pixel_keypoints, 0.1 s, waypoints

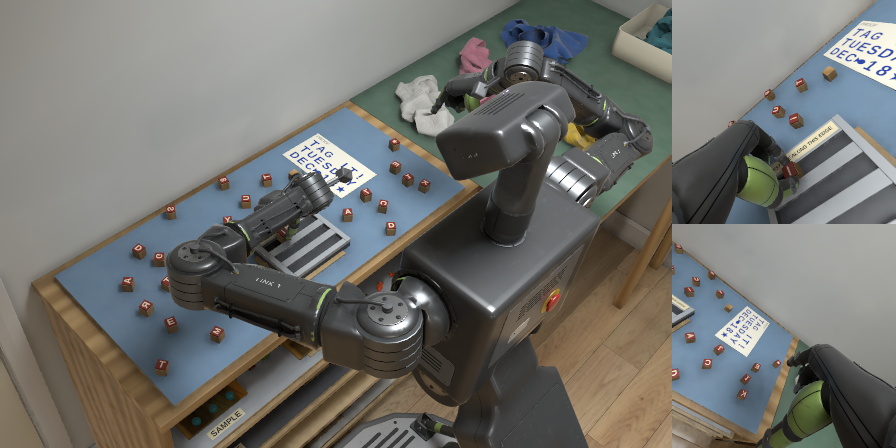R 251 -213 1550, -6 69 72, -70 -54 46, 72, tips 15 -12 123, 16 105 124, 6 44 75, -10 40 66, -21 39 60. L -112 14 1551, -5 69 72, 67 55 -49, 6, tips 17 -31 124, 15 -61 126, 6 -45 62, -10 -43 56, -22 -42 51. Base. Camera 1203, 6 -68 -73

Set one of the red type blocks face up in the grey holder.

R629277499634362501602333499t500500500i501500500m500500500r500500500l500500500 L446449501449514502443506500t501486496i502515495m500500501r500500500l501501500 B500499500
